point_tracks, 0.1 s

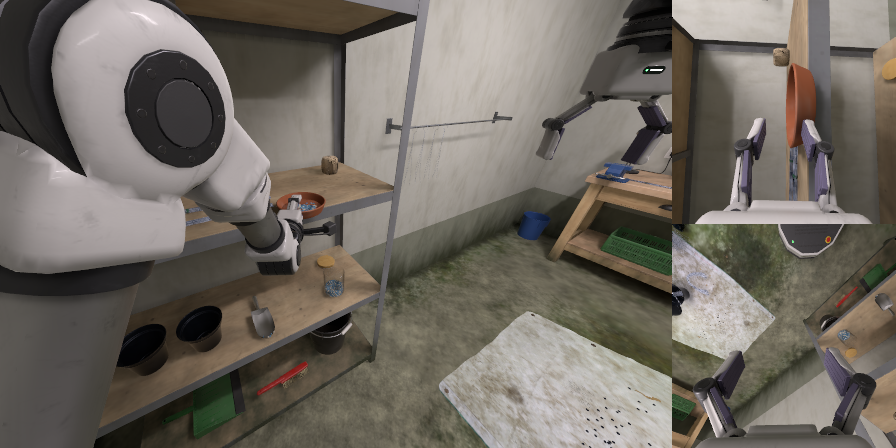R 372 -95 334, 0 87 50, -97 -13 23, 96. L -105 -41 605, 0 -46 89, 0 89 46, 46. Camera 842, 0 -87 -50
0: (639.1, 60.8, 0.274)
1: (633.8, 162.2, 0.321)
2: (539.0, 157.1, 0.347)
10: (287.8, 229.2, 0.498)
11: (297.0, 218.9, 0.620)
12: (295.0, 196.2, 0.589)

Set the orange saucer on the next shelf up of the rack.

0: (637.9, 61.0, 0.275)
1: (632.9, 162.1, 0.322)
2: (538.4, 157.1, 0.348)
10: (289.6, 223.3, 0.519)
11: (298.1, 214.5, 0.641)
12: (296.3, 192.5, 0.611)
